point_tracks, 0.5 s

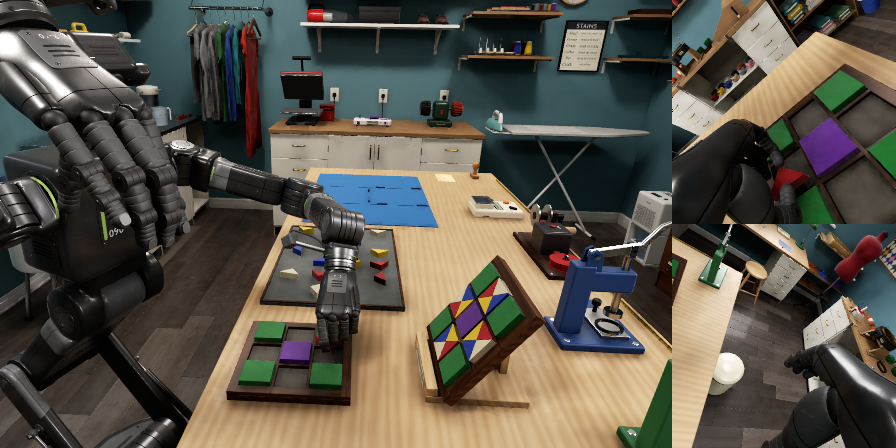R -177 -11 356, -2 93 36, 91 16 -38, 96, tips 15 -12 123, 21 106 124, 4 106 125, -13 107 122, -28 104 102. L -14 223 811, -1 95 32, 9 -32 94, 11, tips 17 -28 107, 17 -65 108, 6 -44 68, -10 -41 61, -21 -40 55. Camera 540, 2 -93 -36
0: (88.5, 51.0, 0.312)
1: (68.0, 199.6, 0.378)
2: (171.4, 221.7, 0.334)
3: (0.015, -0.012, 0.123)
4: (0.021, 0.106, 0.124)
5: (0.004, 0.106, 0.125)
6: (-0.013, 0.107, 0.122)
7: (-0.028, 0.104, 0.102)
10: (327.9, 285.1, 0.772)
11: (328.4, 338.9, 0.825)
12: (326.6, 348.7, 0.796)
13: (0.017, -0.028, 0.107)
14: (0.017, -0.065, 0.108)
15: (0.006, -0.044, 0.068)
16: (-0.010, -0.041, 0.061)
17: (-0.021, -0.040, 0.055)

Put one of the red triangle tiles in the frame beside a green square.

0: (88.9, 51.0, 0.312)
1: (68.3, 199.5, 0.378)
2: (171.6, 221.6, 0.334)
10: (328.1, 289.1, 0.779)
11: (328.6, 342.7, 0.830)
12: (326.9, 351.6, 0.804)
13: (0.017, -0.029, 0.105)
14: (0.018, -0.061, 0.107)
